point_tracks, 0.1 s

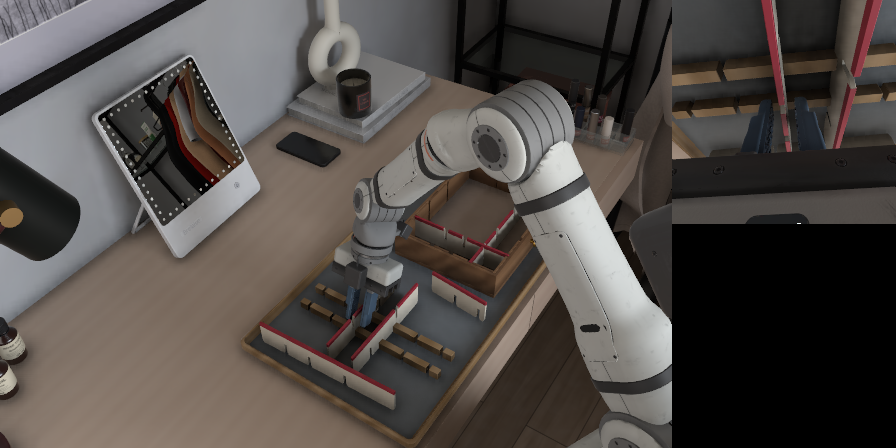R 40 159 1280, -13 88 45, 79 37 -49, 20. Camera 1779, -6 -74 -67
0: (368.4, 254.6, 1.226)
1: (348.6, 309.2, 1.290)
2: (367.1, 319.0, 1.270)

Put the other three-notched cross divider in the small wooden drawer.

0: (368.2, 254.1, 1.226)
1: (353.1, 311.3, 1.284)
2: (362.4, 316.2, 1.275)
